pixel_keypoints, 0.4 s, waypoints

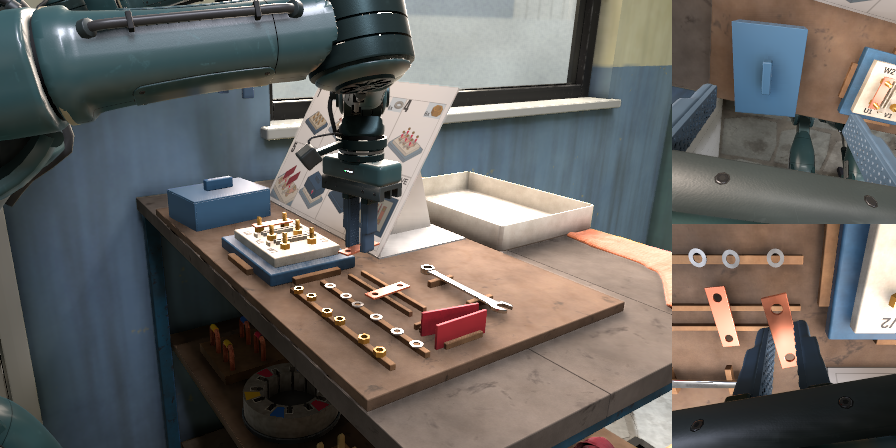R 34 24 822, 0 95 31, -71 -22 67, 18. L -191 -254 1071, 0 95 31, 53 26 -81, 110. Base. Camera 355, 0 -95 -31

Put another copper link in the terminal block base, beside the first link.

R482363551489485549476477547 L395197500 B500500500
